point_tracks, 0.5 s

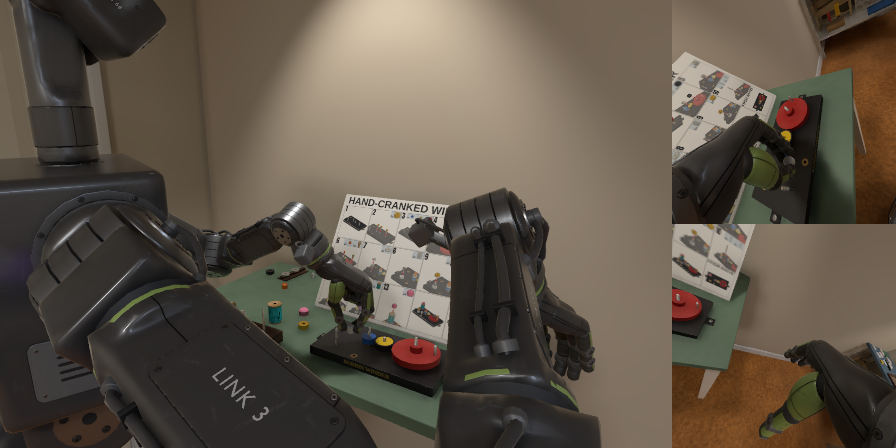R 217 179 498, 0 97 24, 84 -13 52, 96, tips 15 -12 123, 21 106 124, 4 106 125, -13 107 122, -28 104 102. L 29 191 812, 0 97 24, -100 2 -7, 8, tips 15 -33 125, 24 -56 126, 6 -55 125, -10 -43 56, -22 -42 51. Base. Camera 1264, -1 -97 -24
0: (532.2, 279.7, 0.469)
1: (488.3, 392.9, 0.468)
2: (549.7, 361.2, 0.529)
3: (0.015, -0.012, 0.123)
4: (0.021, 0.106, 0.124)
5: (0.004, 0.106, 0.125)
6: (-0.013, 0.107, 0.122)
7: (-0.028, 0.104, 0.102)
10: (350.4, 263.5, 0.783)
11: (342.9, 323.6, 0.811)
12: (357.3, 323.0, 0.813)
13: (0.015, -0.033, 0.125)
14: (0.024, -0.056, 0.126)
15: (0.006, -0.055, 0.125)
16: (-0.010, -0.043, 0.056)
17: (-0.022, -0.042, 0.051)
base: (0.000, 0.000, 0.000)

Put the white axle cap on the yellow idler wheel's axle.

10: (382.0, 263.0, 0.794)
11: (376.0, 322.9, 0.820)
12: (385.0, 320.9, 0.828)
13: (0.015, -0.045, 0.121)
14: (0.022, -0.050, 0.123)
15: (0.006, -0.049, 0.123)
16: (-0.010, -0.044, 0.055)
17: (-0.021, -0.042, 0.051)
